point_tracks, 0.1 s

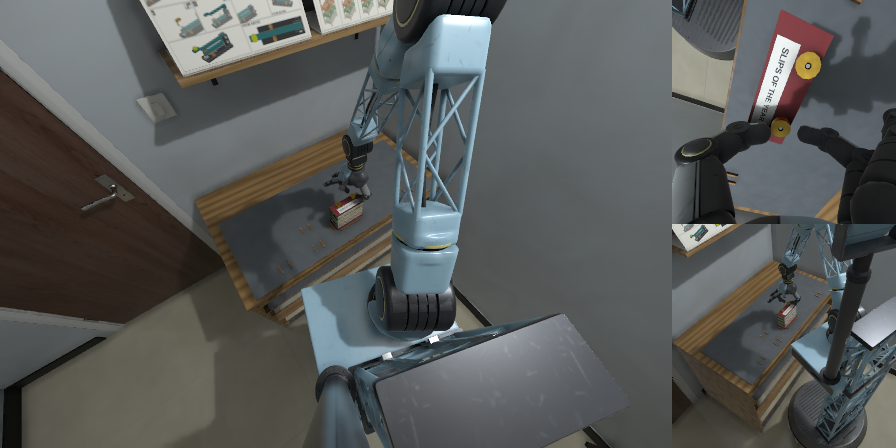R 72 -129 990, 0 50 86, -80 -52 31, 32, tips 0 -29 157, 30 124 157, 0 27 160, -30 125 157. Base. Camera 1736, 0 -50 -86
0: (353.2, 175.2, 0.886)
1: (356.2, 196.8, 0.982)
2: (346.6, 191.1, 0.998)
3: (0.000, -0.029, 0.157)
4: (0.030, 0.124, 0.157)
5: (0.000, 0.027, 0.160)
6: (-0.030, 0.125, 0.157)
base: (0.000, 0.000, 0.000)

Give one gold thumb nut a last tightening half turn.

0: (353.7, 175.4, 0.886)
1: (355.9, 196.5, 0.983)
2: (347.8, 191.7, 0.996)
3: (0.000, -0.025, 0.157)
5: (0.000, 0.022, 0.160)
